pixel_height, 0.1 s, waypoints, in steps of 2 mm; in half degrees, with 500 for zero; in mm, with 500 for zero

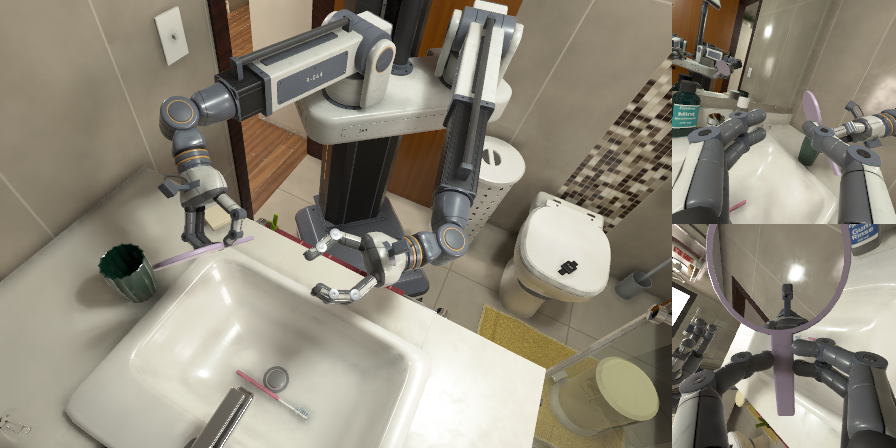R -146 586 373, 38 49 -79, -80 60 -1, 16, tips 0 -18 129, 12 15 130, -12 15 130. L 19 537 308, -93 -12 -34, -30 -29 91, 39, tips 0 29 145, 12 -28 146, -12 -28 146. Camera 1662, 7 80 60, 100 -9 0

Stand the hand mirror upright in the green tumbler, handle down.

R236275532467493520486t500518489i500485492m500484492 L315275555494499497501t500500500i500499500m500499500
